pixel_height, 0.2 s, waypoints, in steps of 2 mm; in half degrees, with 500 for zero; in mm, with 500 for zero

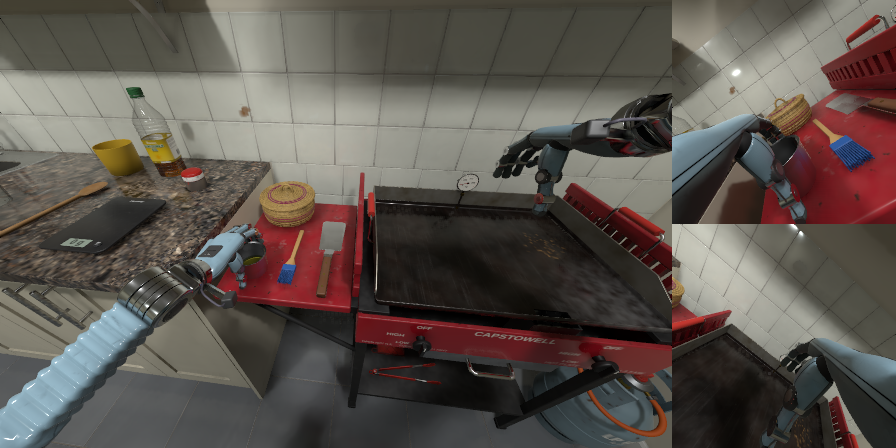R 342 207 369, 0 100 0, 11 0 99, 108, tips 16 23 126, 25 155 127, 7 155 127, -11 156 122, -28 156 103. L -222 436 394, 11 97 23, -8 24 -97, 108, tips 16 -26 127, 25 -153 127, 6 -152 127, -12 -151 122, -27 -153 106. Camera 1287, 0 63 78, 100 0 0

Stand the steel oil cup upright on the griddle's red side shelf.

R519186540 L240251446500501500500t500504499i500497500m500497500r500496500l499497498
